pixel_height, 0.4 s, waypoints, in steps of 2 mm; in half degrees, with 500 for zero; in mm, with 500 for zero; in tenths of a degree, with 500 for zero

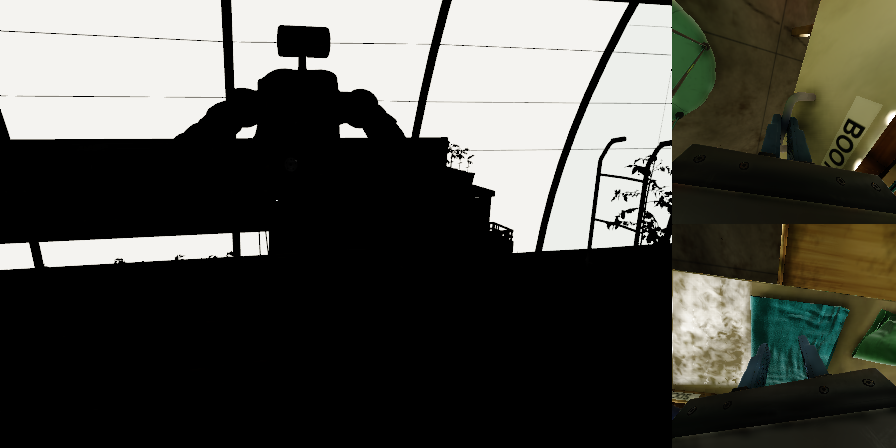R -117 343 1298, -4 100 -3, 84 5 54, 41. L -30 583 1760, 11 87 -48, 20 -49 -85, 10. Base. Camera 1282, 0 23 97, 100 -1 0

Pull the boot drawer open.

R293236470 L325264349505501501497 B500500500
